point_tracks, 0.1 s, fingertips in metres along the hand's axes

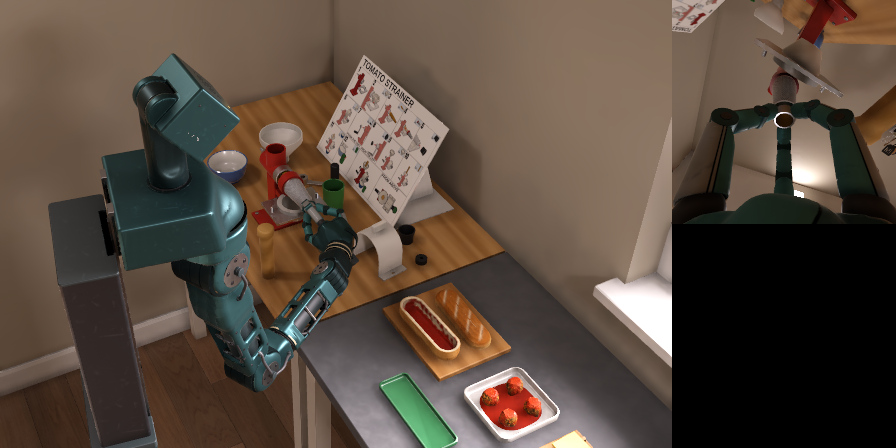R -56 -32 2106, -45 -56 69, -89 29 -35, 19, tips 0 -17 150, 16 9 150, -16 9 150. Base. Camera 2335, 0 -78 -63
0: (334.3, 238.7, 2.023)
1: (318.4, 206.9, 2.113)
2: (303.3, 211.6, 2.099)
3 thumb: (0.000, -0.017, 0.150)
4 index: (0.016, 0.009, 0.150)
5 middle: (-0.016, 0.009, 0.150)
base: (0.000, 0.000, 0.000)

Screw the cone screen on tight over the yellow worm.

0: (333.8, 237.6, 2.028)
1: (319.9, 204.8, 2.120)
2: (300.1, 211.0, 2.101)
3 thumb: (-0.001, 0.018, 0.125)
4 index: (-0.024, -0.013, 0.115)
5 middle: (0.023, -0.016, 0.113)
